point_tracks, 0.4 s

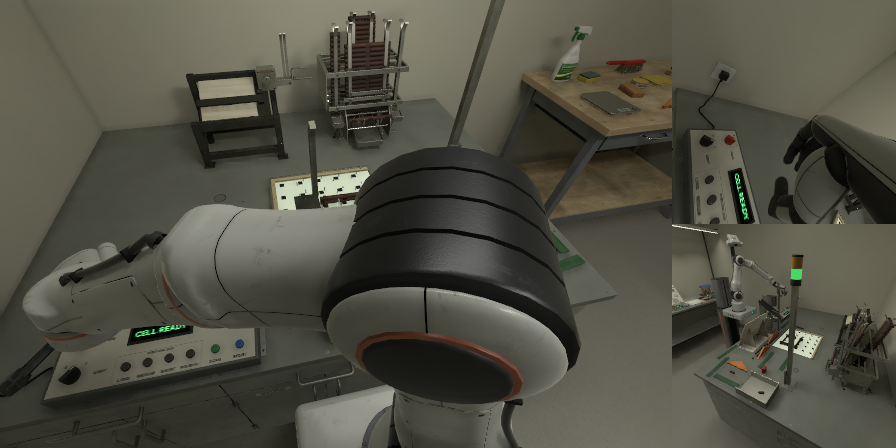R -434 159 616, -7 49 87, -79 -56 25, 12, tips 24 43 154, 24 91 156, 9 62 105, -14 57 94, -30 56 84. Base. Head -12 47. Camera 1641, 0 -68 -73
0: (74.1, 284.7, 0.512)
1: (118.8, 309.3, 0.612)
2: (108.7, 299.1, 0.620)
3: (0.024, 0.043, 0.154)
4: (0.024, 0.091, 0.156)
5: (0.009, 0.062, 0.105)
6: (-0.014, 0.057, 0.094)
7: (-0.030, 0.056, 0.084)
base: (0.000, 0.000, 0.000)
head: (-0.208, 0.821)

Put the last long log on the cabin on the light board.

0: (114.2, 268.5, 0.578)
1: (148.2, 297.1, 0.673)
2: (144.6, 284.7, 0.687)
5: (0.009, 0.062, 0.106)
head: (-0.205, 0.819)
